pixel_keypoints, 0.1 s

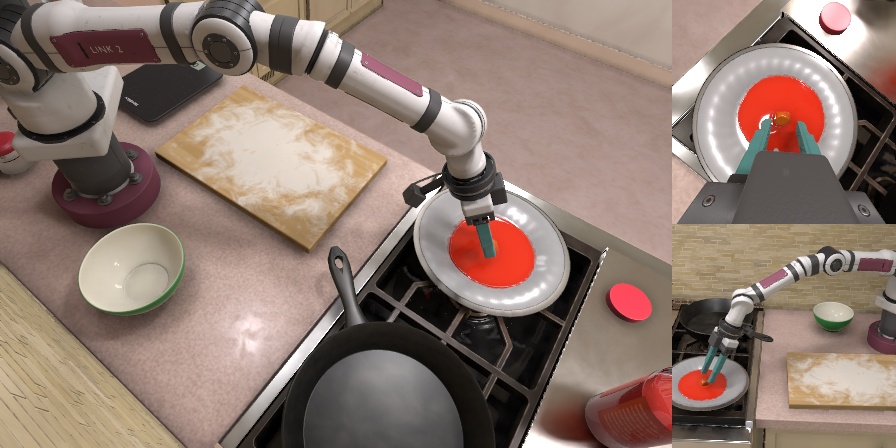R 246 25 669, 40 58 71, -5 78 -62, 36. Camera 610, 3 -56 -83

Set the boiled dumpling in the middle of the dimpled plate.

R631424452639466478650538437
